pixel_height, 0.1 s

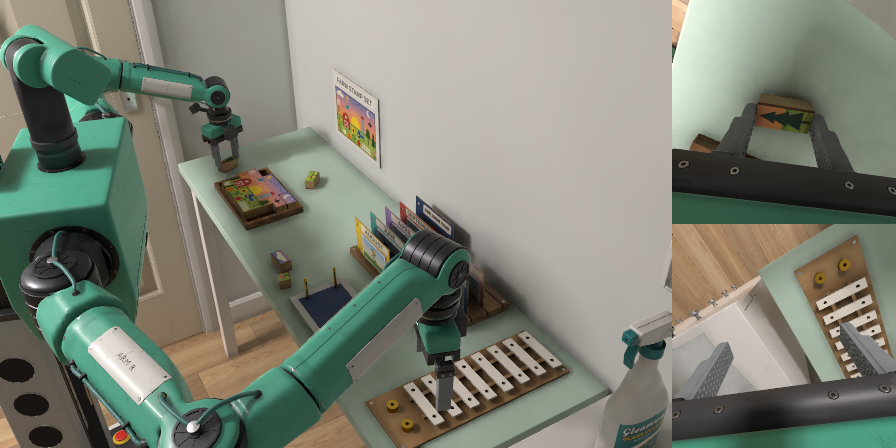R 97 784 737, 0 100 0, -15 0 99, 110. L -375 971 1774, 0 100 0, 67 0 74, 55. Base. Camera 1004, -3 57 82, 100 6 0

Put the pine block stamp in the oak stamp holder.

R431371221 L226157035500500500493 B500500500
